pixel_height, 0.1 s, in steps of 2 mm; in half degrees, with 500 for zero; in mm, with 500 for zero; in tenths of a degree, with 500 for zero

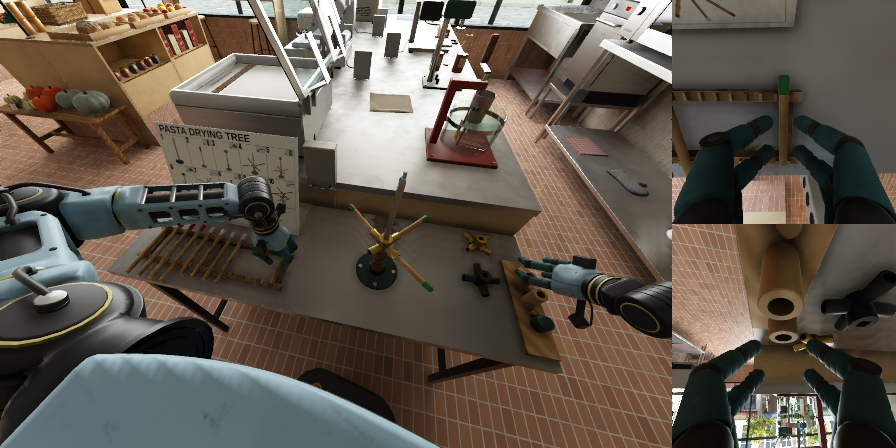R 497 503 266, 3 72 69, -100 0 4, 45, tips 18 -31 131, 19 31 131, -19 30 131, -19 -30 131. L -157 533 316, 1 100 0, 97 -1 -23, 22, tips 19 19 131, 19 -19 131, -19 -19 131, -19 19 131. Base. Camera 1372, 0 78 63, 100 0 0

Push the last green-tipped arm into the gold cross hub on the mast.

R535267435500500500499t500500500i500500500m500500500r500500500 L278258414500500500501t500501500i500500500m500500500r500500500 B500500500
